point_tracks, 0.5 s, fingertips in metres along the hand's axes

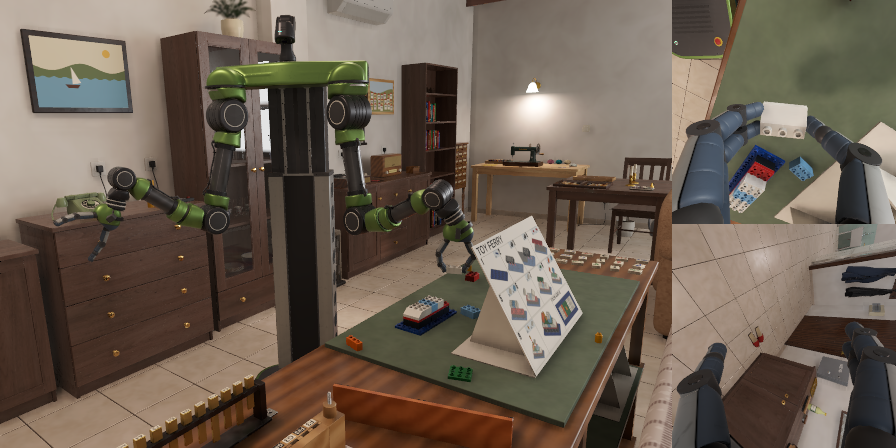R -803 49 1503, -66 64 -40, -44 -76 -47, 126, tips 0 -75 146, 12 74 147, -12 74 147. L 367 135 1506, -4 97 24, 97 10 -23, 41, tips 0 29 144, 12 -29 147, -12 -29 147. Base. Camera 1350, -3 -98 -20
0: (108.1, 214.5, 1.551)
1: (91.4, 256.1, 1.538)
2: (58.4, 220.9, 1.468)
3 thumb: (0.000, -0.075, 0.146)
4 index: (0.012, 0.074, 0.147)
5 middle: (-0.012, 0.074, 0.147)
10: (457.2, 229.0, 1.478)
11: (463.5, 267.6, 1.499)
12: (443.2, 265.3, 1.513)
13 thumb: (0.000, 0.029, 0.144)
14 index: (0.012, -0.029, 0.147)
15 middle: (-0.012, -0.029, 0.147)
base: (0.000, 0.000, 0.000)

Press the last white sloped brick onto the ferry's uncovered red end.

0: (108.1, 214.5, 1.551)
1: (91.4, 256.1, 1.538)
2: (58.4, 221.0, 1.468)
10: (443.3, 239.4, 1.357)
11: (448.3, 281.8, 1.371)
12: (433.3, 278.3, 1.398)
13 thumb: (0.000, 0.004, 0.135)
14 index: (0.012, -0.007, 0.140)
15 middle: (-0.012, -0.007, 0.140)
